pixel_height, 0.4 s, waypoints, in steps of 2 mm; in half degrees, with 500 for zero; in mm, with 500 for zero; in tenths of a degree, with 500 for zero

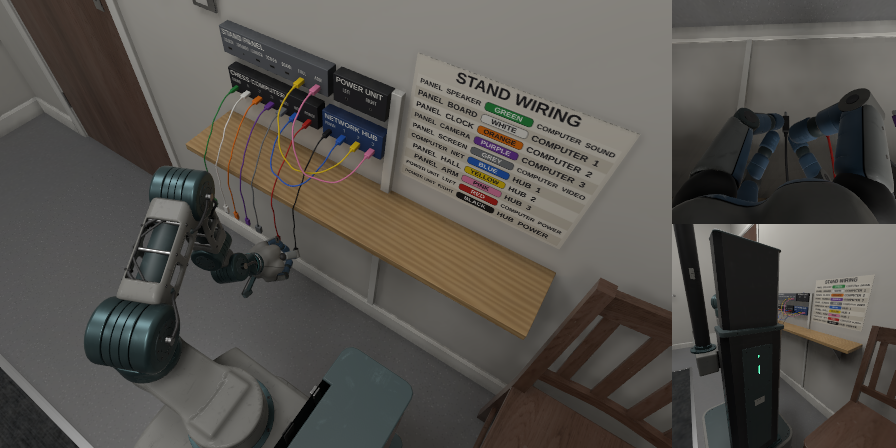R -143 1101 714, 42 71 57, -27 -51 82, 16, tips 0 -13 157, 21 0 125, 0 22 158, -22 0 158. Base. Camera 1693, 0 80 61, 100 0 0

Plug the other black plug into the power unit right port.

R292250295497502503501t500500500i500500500m500501501r500500500
